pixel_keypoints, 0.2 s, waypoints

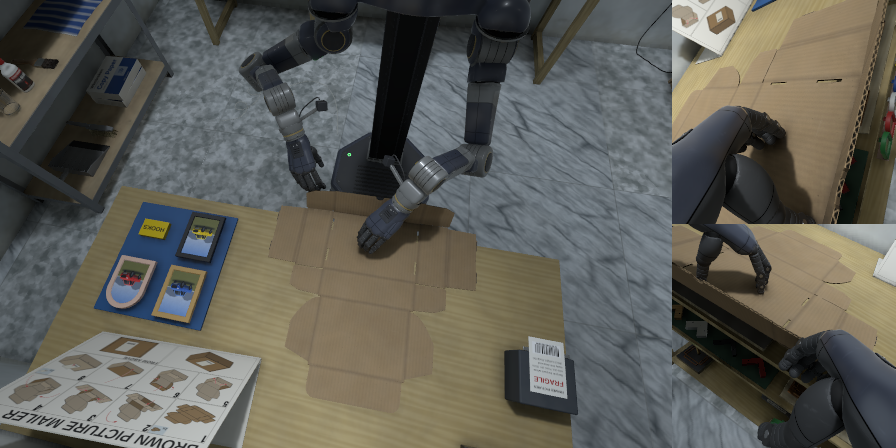R -45 -145 956, 39 35 85, 4 92 -39, 60, tips 15 10 125, 21 85 126, 4 85 125, -12 85 122, -27 87 109. L 112 20 913, 1 40 92, 81 -53 23, 89, tips 15 6 123, 21 -98 125, 4 -98 125, -12 -99 122, -28 -99 105. Base. Camera 1668, -2 -39 -92

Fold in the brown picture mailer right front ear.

R464394499484407501484446497t500500500m500500500r500501500 L543485508552496506524525509t501498501m499498501r500499500l500499500 B500500500
